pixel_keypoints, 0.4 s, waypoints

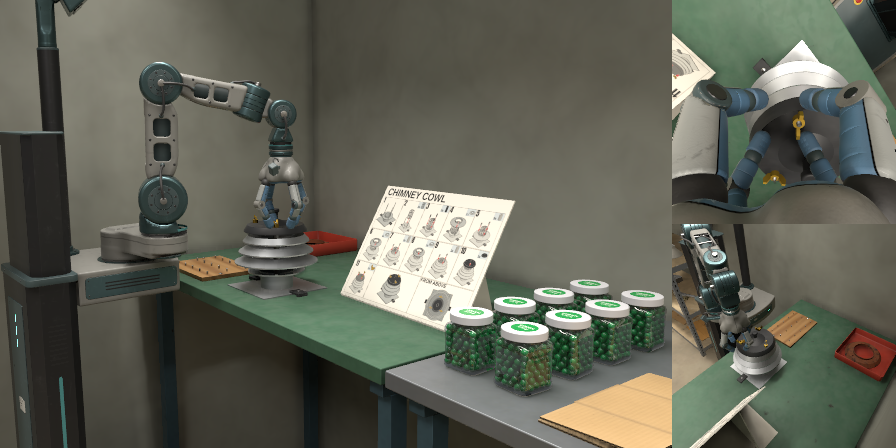R -134 -9 1737, 1 99 15, -62 -11 77, 53, tips 0 -35 157, 35 0 158, 0 37 157, -36 0 157. Base. Camera 437, -1 -99 -15

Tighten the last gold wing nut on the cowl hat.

R440418503447491506435488501t500513500i490500500m500500501r513500500 B500500500
